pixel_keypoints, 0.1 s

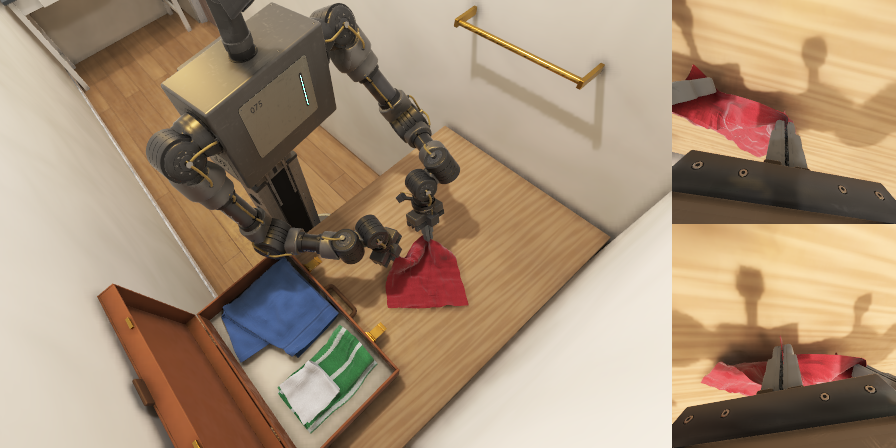R 196 112 1177, 46 43 77, 46 -86 21, 2. L 298 40 1171, 26 73 63, 82 -52 26, 2. Base. Camera 1927, -14 -48 -87

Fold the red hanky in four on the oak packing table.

R546524509559539515561534511 L589471500596509501593512504 B500500500
